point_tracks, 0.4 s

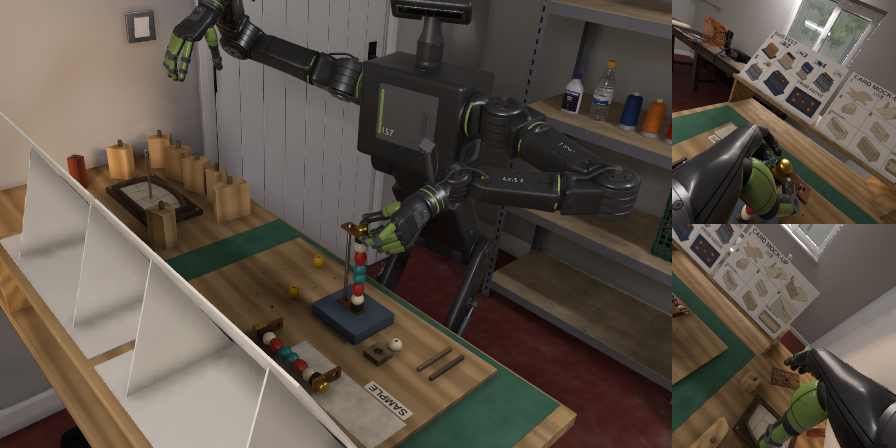R -309 -348 1405, -5 86 50, -61 37 -70, 96, tips 15 -12 123, 21 106 124, 4 106 125, -13 107 122, -28 104 102. L 42 18 1168, -92 31 23, 6 -48 87, 21, tips 17 -22 106, 17 -72 108, 6 -44 74, -10 -40 66, -22 -39 59. Base. Camera 817, 5 -87 -50
0: (195.2, 14.7, 1.345)
1: (217.7, 64.4, 1.446)
2: (178.6, 74.7, 1.364)
3: (0.015, -0.012, 0.123)
4: (0.021, 0.106, 0.124)
5: (0.004, 0.106, 0.125)
6: (-0.013, 0.107, 0.122)
7: (-0.028, 0.104, 0.102)
10: (417.9, 212.1, 1.140)
11: (357.5, 226.9, 1.186)
12: (357.0, 237.8, 1.150)
13: (0.017, -0.022, 0.106)
14: (0.017, -0.072, 0.108)
15: (0.006, -0.044, 0.074)
16: (-0.010, -0.040, 0.066)
17: (-0.022, -0.039, 0.059)
base: (0.000, 0.000, 0.000)

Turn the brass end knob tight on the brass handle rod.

0: (194.9, 14.7, 1.345)
1: (217.5, 64.4, 1.446)
2: (178.4, 74.7, 1.365)
10: (415.1, 207.5, 1.156)
11: (354.3, 226.9, 1.187)
12: (357.2, 237.8, 1.151)
13: (0.018, -0.022, 0.107)
15: (0.006, -0.043, 0.074)
